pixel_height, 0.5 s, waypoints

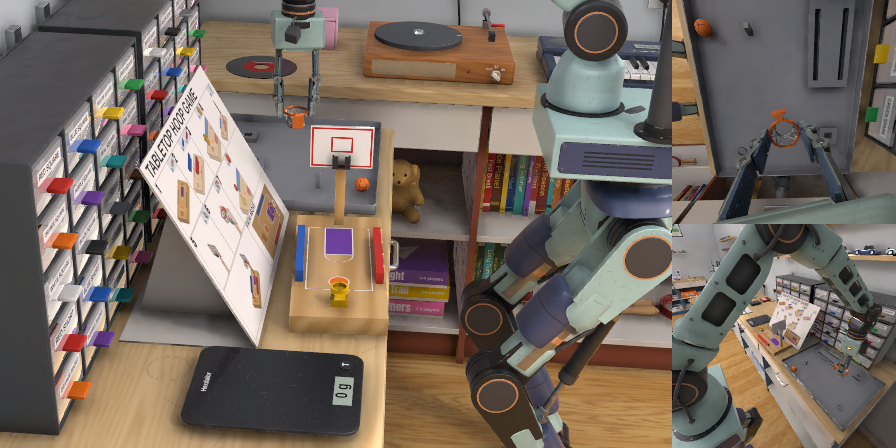R -53 697 1890, -1 100 1, -98 0 -18, 48. Base. Camera 795, 2 45 89, 100 -4 0

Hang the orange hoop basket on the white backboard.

R303075187501431499491 B500500500
